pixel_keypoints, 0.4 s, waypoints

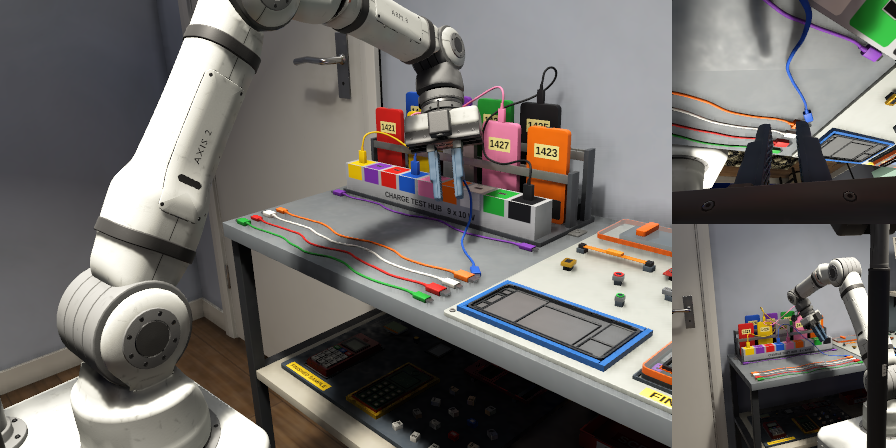R 168 -49 945, 4 98 -20, 94 -11 -31, 20. Base. Camera 1152, -7 -94 -34

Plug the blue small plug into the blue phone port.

R620405501615504453644502462 B500500500
